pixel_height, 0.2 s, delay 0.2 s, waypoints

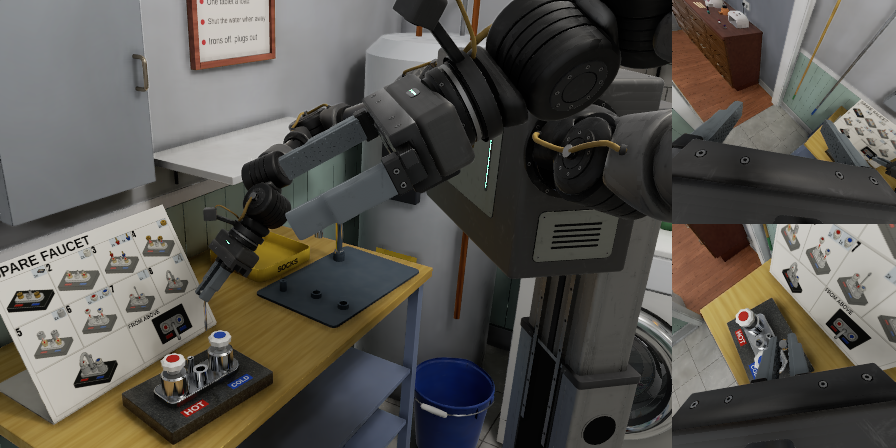R -243 579 1067, -57 75 -34, -52 0 86, 13. L -23 150 446, -87 48 -9, -12 -4 99, 110. Base. Camera 758, 1 37 93, 100 -2 0

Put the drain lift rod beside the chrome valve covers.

R188311169500501500488 L300188608 B500500500
